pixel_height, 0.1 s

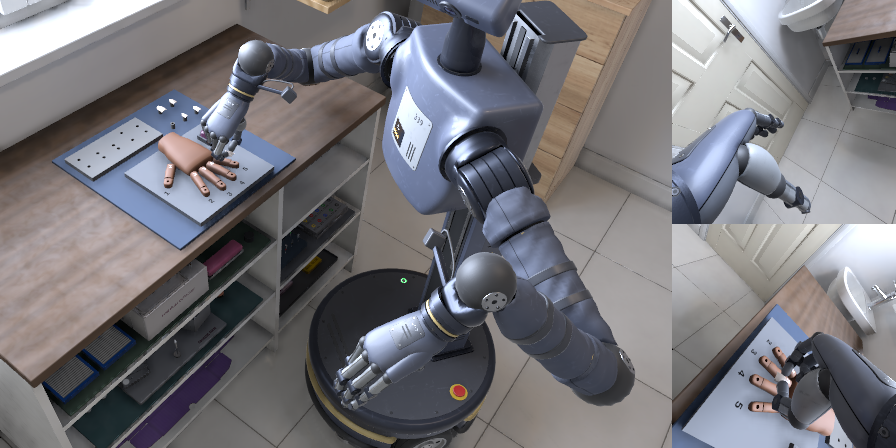R -160 946 1085, -8 99 9, -53 3 -85, 2, tips 18 34 107, 19 56 108, 6 44 64, -10 42 58, -22 41 53. L 131 800 472, 0 100 0, 95 0 31, 96, tips 15 12 123, 21 -106 124, 4 -106 125, -13 -107 122, -28 -104 102. Base. Camera 1032, 6 73 69, 100 -8 0

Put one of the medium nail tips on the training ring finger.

R229165059500500499498t500503498i501496498m500500500r500499500l500500500 L380373232 B500500500
